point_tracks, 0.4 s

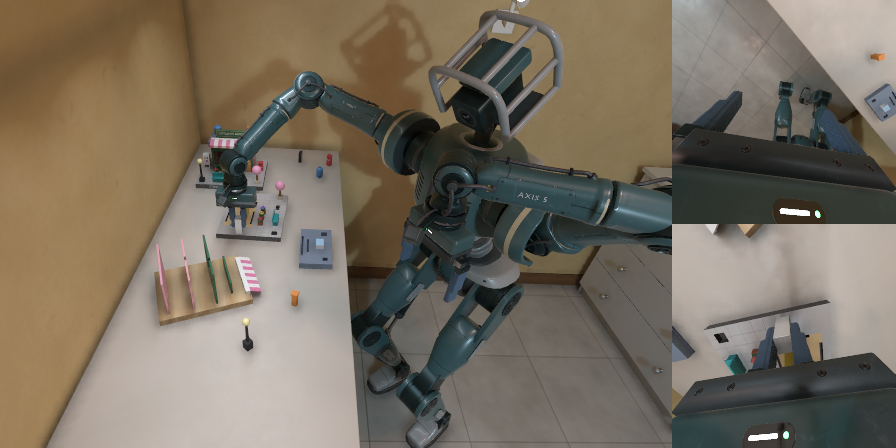R -300 -4 1280, -7 79 60, -100 -5 -4, 19. L 166 89 755, -8 79 60, -53 -55 65, 110. Base. Camera 1624, 7 -79 -60
0: (234.8, 188.8, 1.207)
1: (244.3, 222.0, 1.280)
2: (231.4, 221.3, 1.279)
10: (441.3, 219.4, 0.683)
11: (403.5, 251.1, 0.797)
12: (451.5, 295.7, 0.712)
base: (0.000, 0.000, 0.000)

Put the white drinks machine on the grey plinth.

0: (234.8, 189.5, 1.209)
1: (246.6, 222.7, 1.282)
2: (229.2, 221.8, 1.280)
10: (441.0, 219.5, 0.683)
11: (403.3, 251.2, 0.797)
12: (451.2, 295.8, 0.712)
